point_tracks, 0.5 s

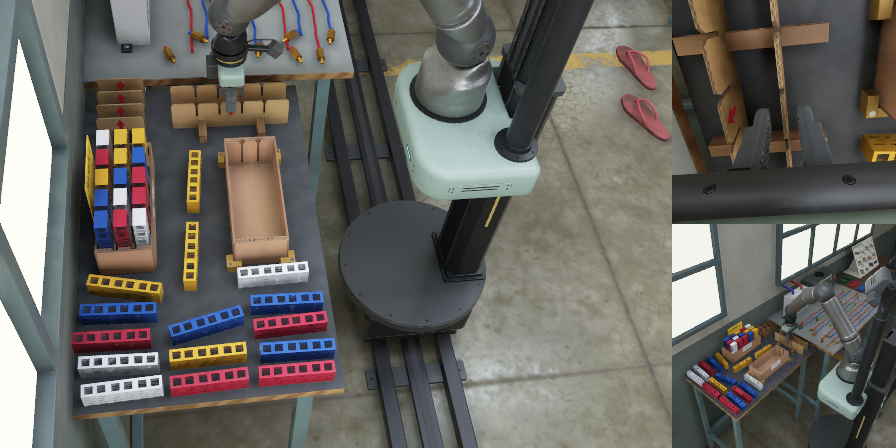R -214 -251 1623, -10 57 81, 15 82 -56, 22. Base. Camera 2093, 9 -57 -81
0: (228.9, 55.8, 1.525)
1: (228.7, 92.1, 1.635)
2: (230.2, 107.4, 1.611)
base: (0.000, 0.000, 0.000)

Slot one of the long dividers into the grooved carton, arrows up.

0: (228.4, 59.8, 1.533)
1: (229.2, 99.5, 1.637)
2: (229.9, 106.9, 1.626)
